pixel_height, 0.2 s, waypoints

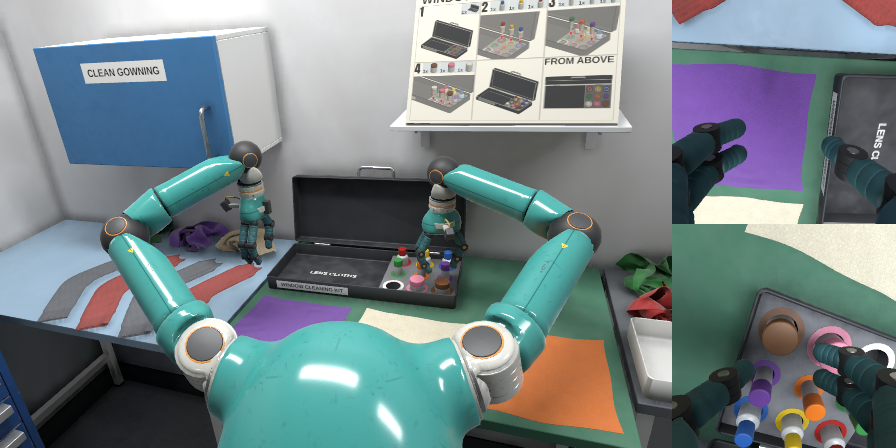R 206 600 1035, -2 100 1, -100 -1 -9, 46, tips 0 -32 146, 12 31 147, -12 31 147. L -224 530 1037, 0 100 0, 34 0 94, 59, tips 0 39 145, 12 -38 147, -12 -37 146. Base. Camera 698, -3 42 91, 100 8 0

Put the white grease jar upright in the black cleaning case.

R457263097500500500503t500499500i500501500m500501500 L260250168500500500501t500500500i500500500m500500500 B500500500
